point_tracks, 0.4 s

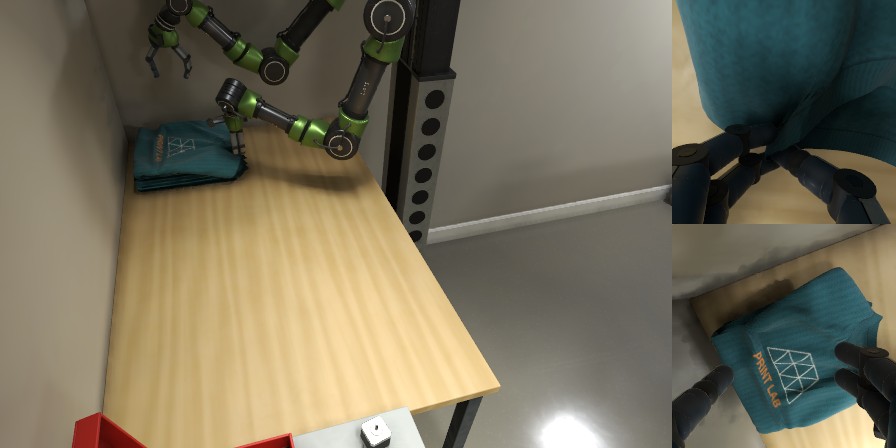R -533 -490 1538, -1 77 64, 100 -1 3, 79, tips 0 -49 146, 12 47 147, -12 48 147. L -322 -244 1565, -1 76 65, -28 -62 73, 0, tips 0 -3 142, 12 -13 143, -12 -7 147. Base. Camera 1716, 1 -77 -64
0: (162.2, 33.9, 1.462)
1: (155.0, 71.8, 1.537)
2: (185.9, 71.7, 1.540)
3: (0.000, -0.049, 0.146)
4: (0.012, 0.047, 0.147)
5: (-0.012, 0.048, 0.147)
10: (232.5, 115.9, 1.488)
11: (236.9, 147.4, 1.572)
12: (237.7, 150.5, 1.558)
13: (0.000, -0.003, 0.142)
14: (0.012, -0.013, 0.143)
15: (-0.012, -0.007, 0.147)
base: (0.000, 0.000, 0.000)

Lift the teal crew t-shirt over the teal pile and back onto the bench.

0: (162.2, 33.8, 1.462)
1: (155.0, 71.8, 1.537)
2: (186.0, 71.7, 1.540)
4: (0.012, 0.048, 0.147)
10: (227.1, 106.2, 1.463)
11: (231.9, 139.0, 1.547)
12: (232.8, 142.0, 1.532)
13: (0.000, -0.028, 0.124)
14: (0.012, 0.001, 0.137)
15: (-0.012, 0.021, 0.131)
